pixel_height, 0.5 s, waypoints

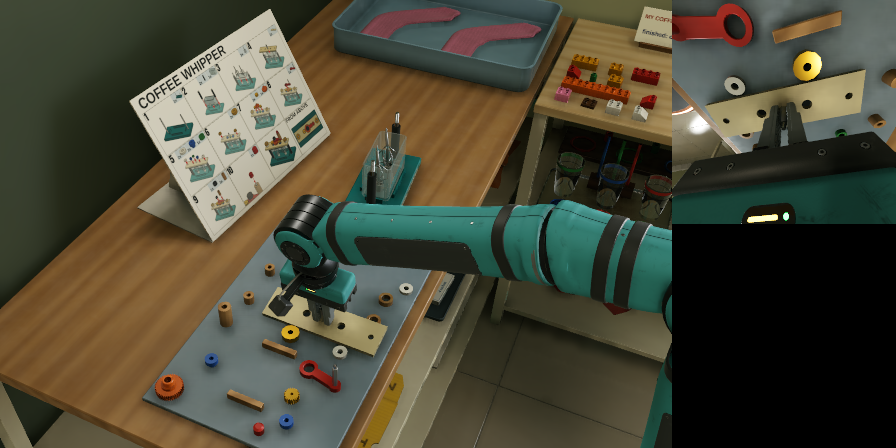R -16 946 833, 7 98 16, -90 0 43, 10. Camera 980, 0 67 75, 100 -1 0

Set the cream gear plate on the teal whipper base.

R324290080501501501490
